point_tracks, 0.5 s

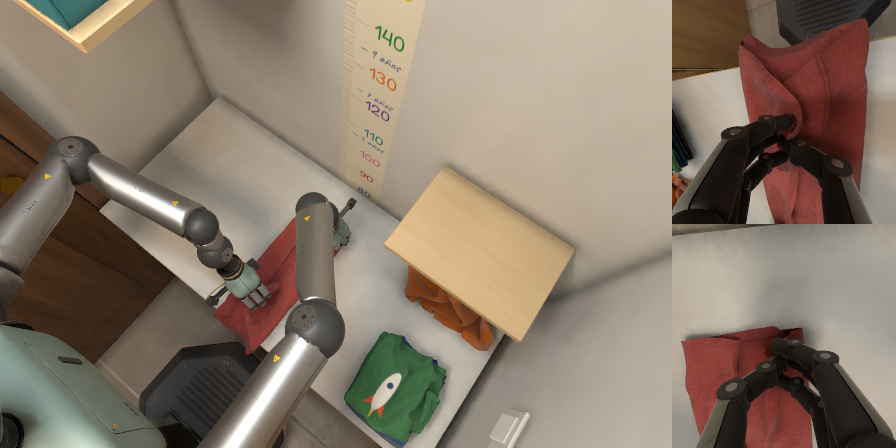R -2 34 1205, 12 21 97, 78 58 -22, 0, tips 0 -6 144, 23 -5 144, 0 11 148, -23 -5 144. L -203 192 1125, 27 57 78, -60 -53 60, 0, tips 0 3 142, 23 0 143, 0 -13 148, -23 0 143. Base. Camera 1176, 1 -35 -94
0: (328.4, 226.2, 1.089)
1: (331.3, 232.9, 1.207)
2: (336.9, 237.1, 1.203)
3: (0.000, -0.006, 0.144)
4: (0.023, -0.005, 0.144)
5: (0.000, 0.011, 0.148)
6: (-0.023, -0.005, 0.144)
10: (237.3, 274.6, 1.032)
11: (255.8, 294.1, 1.131)
12: (259.5, 298.9, 1.119)
13: (0.000, 0.003, 0.142)
14: (0.023, 0.000, 0.143)
15: (0.000, -0.013, 0.148)
16: (-0.023, 0.000, 0.143)
base: (0.000, 0.000, 0.000)

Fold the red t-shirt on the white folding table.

0: (327.7, 226.1, 1.091)
1: (330.7, 232.7, 1.209)
2: (336.4, 236.9, 1.205)
3: (0.000, 0.006, 0.139)
5: (0.000, -0.002, 0.144)
6: (-0.023, -0.006, 0.143)
10: (236.5, 273.9, 1.040)
11: (255.0, 293.5, 1.138)
12: (258.6, 298.4, 1.126)
13: (0.000, -0.006, 0.137)
15: (0.000, 0.001, 0.143)
